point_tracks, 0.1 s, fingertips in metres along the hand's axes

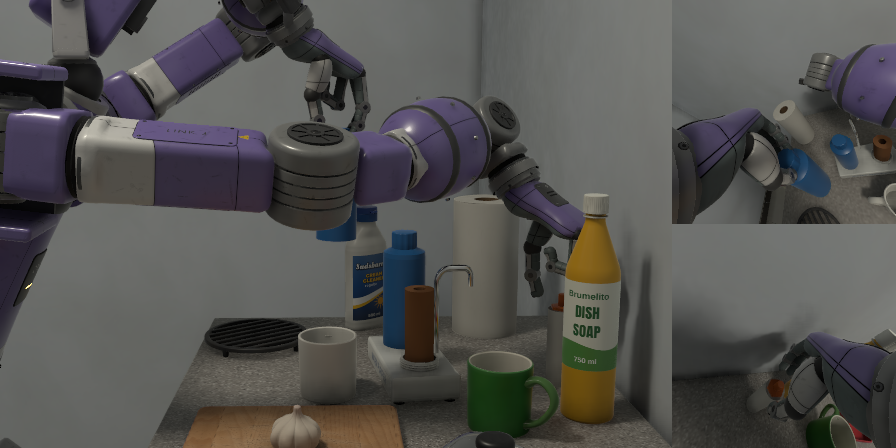R 281 83 1005, 1 99 17, 79 9 -61, 50, tips 15 14 124, 24 79 125, 7 79 126, -10 40 66. L 1 -125 1093, 0 99 16, -88 8 -47, 24, tips 16 -26 124, 24 -66 126, 6 -65 125, -10 -43 55. Base. Camera 371, -1 -99 -17
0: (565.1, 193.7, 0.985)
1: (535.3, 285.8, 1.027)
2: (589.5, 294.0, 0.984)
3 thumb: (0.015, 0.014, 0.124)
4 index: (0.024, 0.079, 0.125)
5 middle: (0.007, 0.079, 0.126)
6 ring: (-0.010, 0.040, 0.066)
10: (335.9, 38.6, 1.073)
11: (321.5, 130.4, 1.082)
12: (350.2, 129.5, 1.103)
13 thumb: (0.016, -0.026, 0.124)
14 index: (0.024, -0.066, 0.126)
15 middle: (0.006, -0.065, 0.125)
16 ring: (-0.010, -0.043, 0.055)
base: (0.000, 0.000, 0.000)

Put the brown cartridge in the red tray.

0: (560.4, 178.3, 0.980)
1: (529.8, 272.0, 1.019)
2: (585.6, 278.7, 0.981)
4 index: (0.023, 0.080, 0.125)
10: (335.5, 37.9, 1.073)
11: (326.1, 129.5, 1.085)
12: (345.2, 129.0, 1.099)
13 thumb: (0.019, -0.048, 0.117)
14 index: (0.022, -0.051, 0.121)
15 middle: (0.006, -0.057, 0.122)
16 ring: (-0.010, -0.042, 0.056)
